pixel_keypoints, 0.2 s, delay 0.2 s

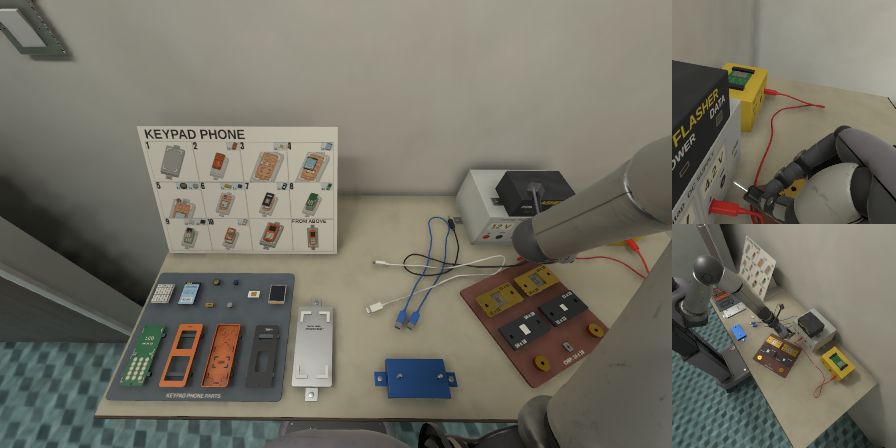R 422 35 563, 13 -1 99, 96 25 -12, 0, tips 13 33 103, 15 43 104, 6 38 53, -8 36 47. Base. Camera 587, 0 -61 -79

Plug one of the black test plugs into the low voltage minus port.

R752561618699548594707548598t503517492i502485492m500500500r500500500
